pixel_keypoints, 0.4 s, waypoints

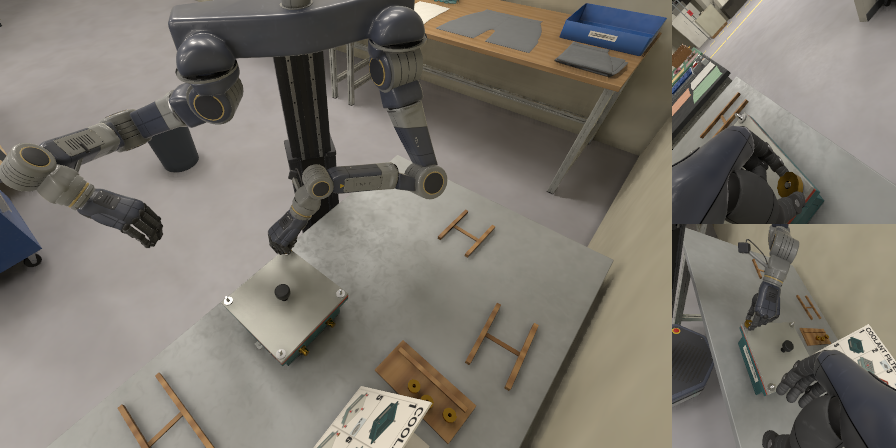R -436 20 794, 5 65 76, 100 0 -6, 40, tips 15 19 124, 21 74 126, 4 74 125, -13 75 122, -28 76 109. L -139 68 991, 6 65 75, 87 -40 28, 9, tips 21 -32 124, 15 -67 125, 7 -45 63, -10 -43 56, -22 -42 51. Base. Camera 916, -5 -65 -76

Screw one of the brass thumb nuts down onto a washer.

R281456500294512501322512500t500500500i500499500m500500500r500500500l500500500 L442491501453531500447535502t495461479i509544475m500500500r500500500l501501501 B500500500
